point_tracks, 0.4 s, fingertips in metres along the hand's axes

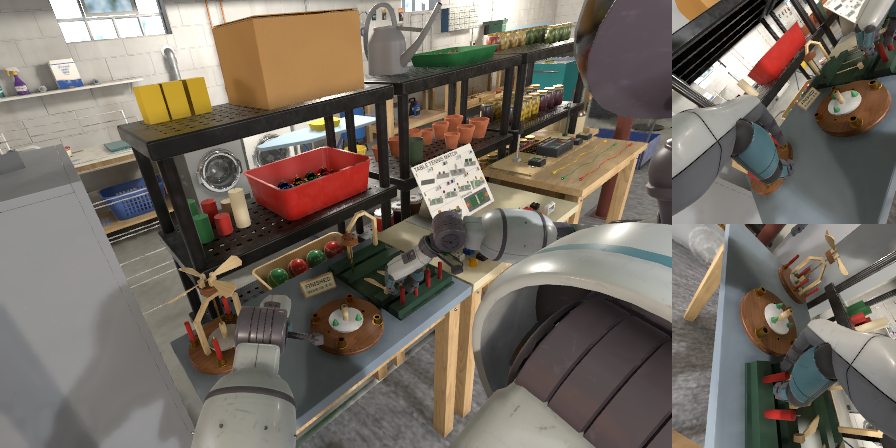R 201 197 1105, 8 67 73, -99 12 0, 13, tips 21 35 153, 23 82 155, 9 54 93. L -135 268 869, -8 73 68, 9 68 -72, 16, tips 21 -33 153, 23 -84 155, 9 -54 93. Base. Camera 1546, -11 -88 -46
0: (403.4, 264.5, 1.017)
1: (406.5, 287.1, 1.105)
2: (395.8, 288.3, 1.105)
3 thumb: (0.021, 0.035, 0.153)
4 index: (0.023, 0.082, 0.155)
5 middle: (0.009, 0.054, 0.093)
10: (277.1, 306.3, 0.787)
11: (278.2, 341.9, 0.856)
12: (278.6, 328.4, 0.882)
13 thumb: (0.021, -0.033, 0.153)
14 index: (0.023, -0.084, 0.155)
15 middle: (0.009, -0.054, 0.093)
base: (0.000, 0.000, 0.000)

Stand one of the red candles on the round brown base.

0: (403.3, 264.9, 1.017)
1: (405.9, 287.5, 1.105)
2: (396.3, 288.7, 1.106)
3 thumb: (0.021, 0.038, 0.153)
4 index: (0.023, 0.078, 0.155)
10: (277.1, 306.4, 0.788)
11: (278.2, 342.0, 0.856)
12: (278.6, 328.5, 0.882)
13 thumb: (0.022, -0.033, 0.153)
